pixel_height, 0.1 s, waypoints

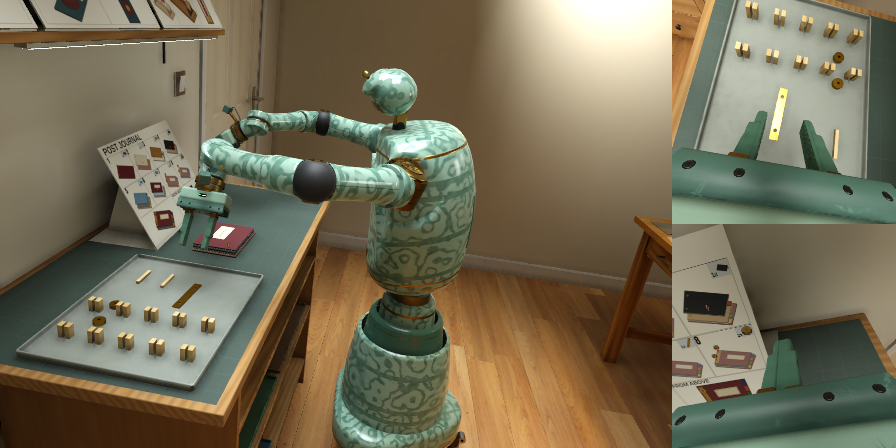R -399 458 1730, -84 53 6, 8 0 100, 0. L -271 506 1081, -11 82 -55, -98 -1 19, 42. Base. Camera 632, 4 37 93, 99 -11 0

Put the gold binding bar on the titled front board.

R204148175500501500501 L192252104 B500500500
